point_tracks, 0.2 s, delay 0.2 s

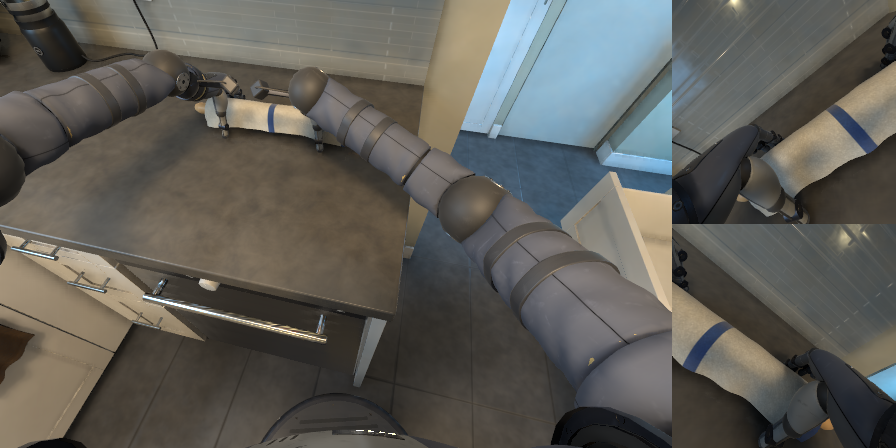R -25 -223 723, 4 43 90, 21 -89 41, 96, tips 15 -9 124, 21 101 126, 4 104 126, -13 104 121, -28 102 104. L -247 -263 751, 4 43 90, -20 89 -42, 96, tips 15 10 124, 21 -102 125, 4 -104 125, -13 -104 122, -28 -103 103. Base. Camera 1396, 0 -58 -81
0: (320.0, 83.4, 0.615)
1: (318.5, 146.3, 0.699)
2: (329.8, 108.3, 0.747)
3: (0.015, -0.009, 0.124)
4: (0.021, 0.101, 0.126)
5: (0.004, 0.104, 0.126)
6: (-0.013, 0.104, 0.121)
7: (-0.028, 0.102, 0.104)
10: (212.7, 70.3, 0.643)
11: (223.8, 132.3, 0.726)
12: (240.2, 96.6, 0.775)
13: (0.015, 0.010, 0.124)
14: (0.021, -0.102, 0.125)
15: (0.004, -0.104, 0.125)
16: (-0.013, -0.104, 0.122)
17: (-0.028, -0.103, 0.103)
base: (0.000, 0.000, 0.000)

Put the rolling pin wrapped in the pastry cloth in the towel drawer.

0: (319.8, 83.4, 0.615)
1: (319.6, 142.2, 0.704)
2: (328.6, 111.9, 0.742)
3: (0.015, 0.005, 0.125)
4: (0.021, 0.092, 0.126)
5: (0.004, 0.092, 0.126)
6: (-0.013, 0.091, 0.121)
7: (-0.028, 0.089, 0.109)
10: (212.8, 70.3, 0.643)
11: (225.5, 128.5, 0.731)
12: (238.7, 100.0, 0.770)
13: (0.015, -0.004, 0.125)
14: (0.021, -0.092, 0.125)
15: (0.004, -0.091, 0.125)
16: (-0.013, -0.093, 0.122)
17: (-0.028, -0.094, 0.107)
